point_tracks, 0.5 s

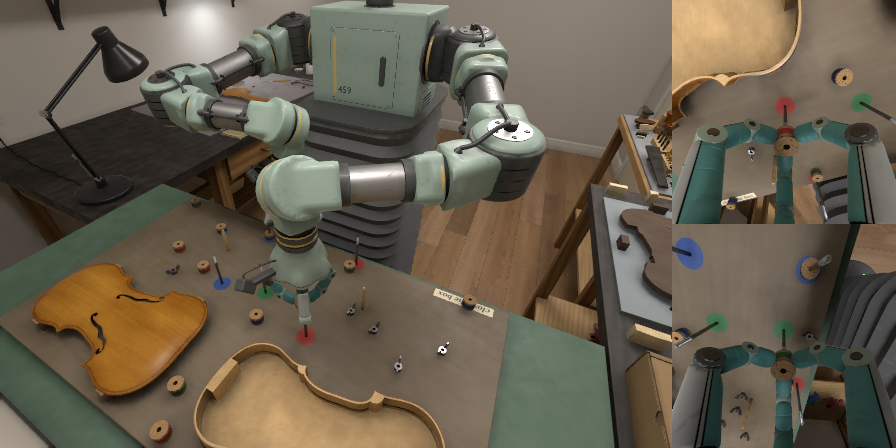R -93 8 738, 0 79 62, 79 -38 48, 20, tips 0 -18 131, 15 9 131, -16 9 131. L -56 141 568, 0 78 62, -93 -22 28, 20, tips 0 20 131, 14 -8 131, -15 -8 131. Base. Camera 1392, 0 -78 -62
0: (288.7, 180.0, 0.663)
1: (285.9, 230.0, 0.728)
2: (301.1, 223.1, 0.747)
3: (0.000, -0.018, 0.131)
4: (0.015, 0.009, 0.131)
5: (-0.016, 0.009, 0.131)
10: (297.8, 254.1, 0.493)
11: (292.2, 301.4, 0.573)
12: (313.3, 308.1, 0.562)
13: (0.000, 0.020, 0.131)
14: (0.014, -0.008, 0.131)
15: (-0.015, -0.008, 0.131)
base: (0.000, 0.000, 0.000)

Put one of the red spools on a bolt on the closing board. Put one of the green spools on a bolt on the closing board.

0: (289.5, 183.7, 0.669)
1: (289.4, 231.7, 0.737)
2: (299.0, 227.3, 0.749)
3: (0.000, -0.011, 0.127)
4: (0.006, 0.005, 0.125)
5: (-0.006, 0.003, 0.124)
10: (298.4, 258.3, 0.499)
11: (296.5, 305.7, 0.577)
12: (309.7, 310.0, 0.570)
13: (0.000, 0.013, 0.127)
14: (0.004, -0.003, 0.125)
15: (-0.005, -0.003, 0.124)
